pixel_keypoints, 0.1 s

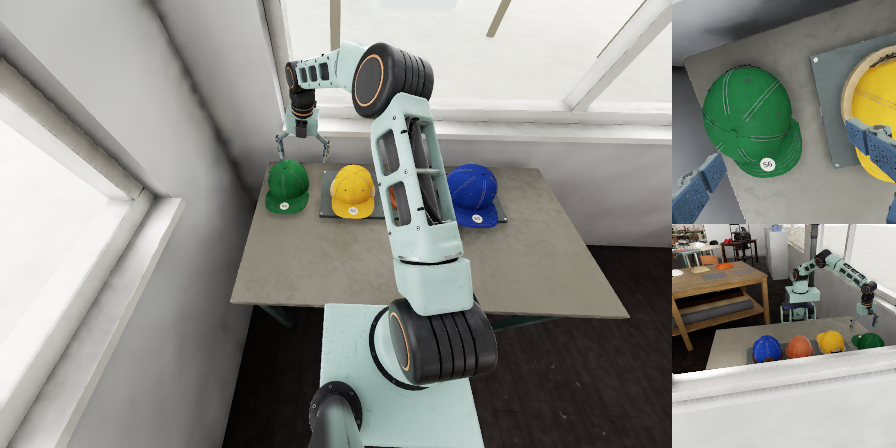R -118 -236 817, -11 53 84, 99 8 7, 138. Base. Camera 731, 0 -53 -85

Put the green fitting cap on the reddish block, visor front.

R452359516431397512474405517 B500500500
